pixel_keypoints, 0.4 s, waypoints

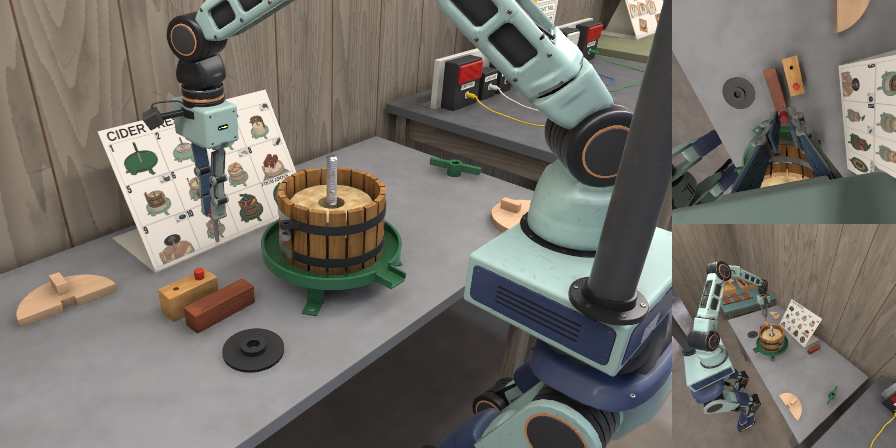R -209 -32 990, -2 87 49, -71 -36 61, 16. Base. Camera 671, 1 -87 -49

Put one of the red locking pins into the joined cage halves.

R436328506443432511435427501 B500500500
